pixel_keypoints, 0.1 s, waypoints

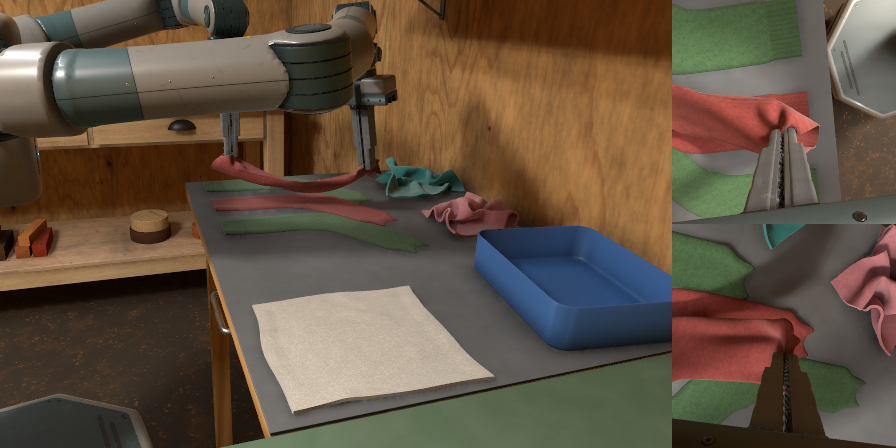R 61 -121 1127, 11 91 39, 83 14 -54, 3. L -215 -150 1179, -3 94 35, -94 9 -32, 2. Base. Camera 1203, 3 -94 -35

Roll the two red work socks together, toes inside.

R523331540525417538533418541 L397316539395401538402400536 B500500500
